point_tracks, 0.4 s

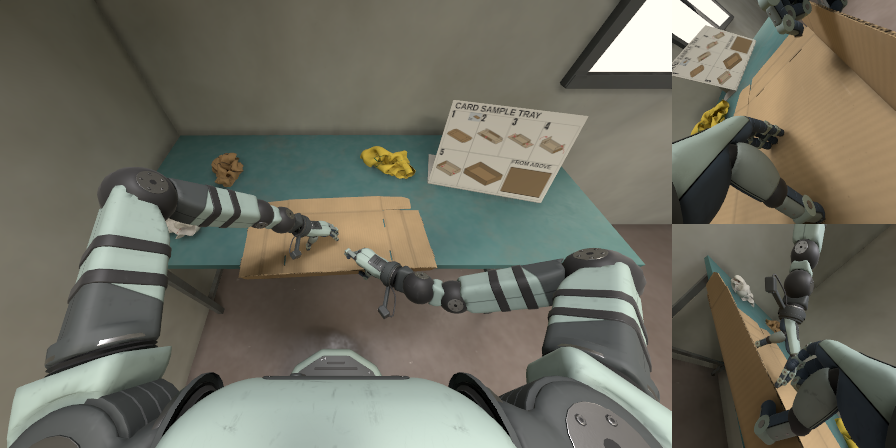R 51 118 659, -38 23 89, -64 -77 -8, 29, tips 15 10 91, 13 68 91, 5 36 63, -9 34 55. L -44 63 754, 2 55 83, -92 34 -20, 81, tips 11 11 102, 18 -89 104, 2 -90 105, -11 -90 102. Base. Head 0 55. Camera 1466, 0 -58 -82
0: (374.8, 260.3, 0.552)
1: (357.8, 270.1, 0.661)
2: (347.1, 257.2, 0.657)
3: (0.015, 0.010, 0.091)
4: (0.013, 0.068, 0.091)
5: (0.005, 0.036, 0.063)
6: (-0.009, 0.034, 0.055)
10: (318.7, 222.0, 0.654)
11: (307.5, 247.5, 0.744)
12: (335.6, 236.7, 0.764)
13: (0.011, 0.011, 0.102)
14: (0.018, -0.089, 0.104)
15: (0.002, -0.090, 0.105)
16: (-0.011, -0.090, 0.102)
base: (0.000, 0.000, 0.000)
head: (0.000, 0.959)

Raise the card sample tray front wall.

0: (370.9, 245.9, 0.591)
1: (354.9, 256.6, 0.700)
2: (346.0, 245.8, 0.697)
3: (0.011, 0.014, 0.088)
10: (318.7, 225.5, 0.667)
11: (307.0, 250.8, 0.755)
12: (334.8, 240.4, 0.777)
13: (0.014, 0.006, 0.103)
14: (0.018, -0.090, 0.105)
15: (0.003, -0.093, 0.106)
base: (0.000, 0.000, 0.001)
